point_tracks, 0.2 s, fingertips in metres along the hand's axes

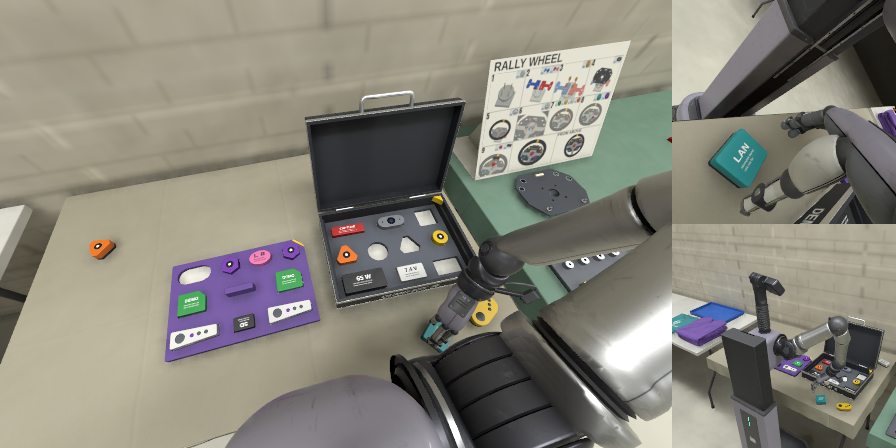R 234 217 554, 0 54 84, -66 63 -40, 81, tips 12 -8 104, 20 86 105, 5 86 105, -9 34 55. Base. Head -14 57. Camera 662, 0 -54 -84
0: (467.8, 309.7, 0.452)
1: (454.6, 306.0, 0.574)
2: (431.5, 342.7, 0.533)
3 thumb: (0.012, -0.008, 0.104)
4 index: (0.020, 0.086, 0.105)
5 middle: (0.005, 0.086, 0.105)
6 ring: (-0.009, 0.034, 0.055)
base: (0.000, 0.000, 0.000)
head: (-0.250, 0.999)

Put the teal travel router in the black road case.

0: (464.3, 319.9, 0.470)
1: (451.2, 313.8, 0.592)
2: (431.0, 351.7, 0.550)
4 index: (0.020, 0.085, 0.105)
